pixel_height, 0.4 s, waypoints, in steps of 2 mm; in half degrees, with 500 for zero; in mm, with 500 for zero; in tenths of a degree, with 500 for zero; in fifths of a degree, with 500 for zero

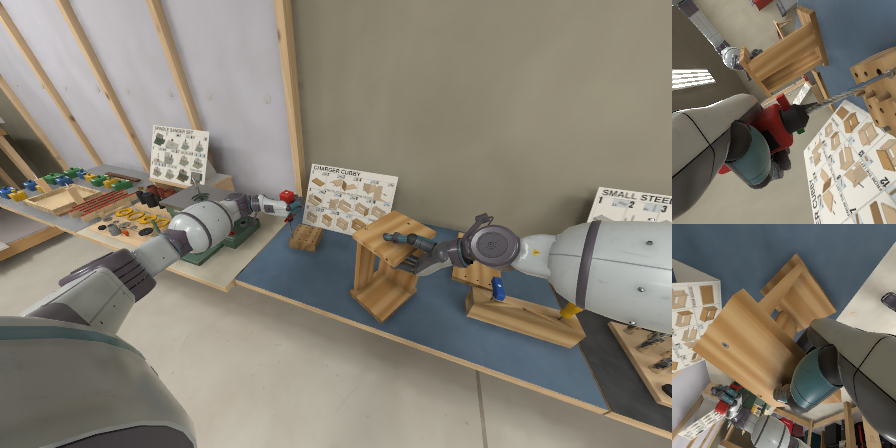R 146 412 470, -83 -1 56, 0 100 2, 11, tips 21 39 153, 29 71 155, 6 71 154. L -135 468 799, 74 3 67, -67 10 74, 0, tips 13 -57 141, 27 -38 131, 8 -44 97. Base. Head 33 36. Camera 1449, 0 59 81, 100 0 0

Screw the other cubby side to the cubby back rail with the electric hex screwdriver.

R388242519500500500489t504540482i500473488m500488494 L302201488500500501500t504482492i499504497m500505495 B500500500 E499500
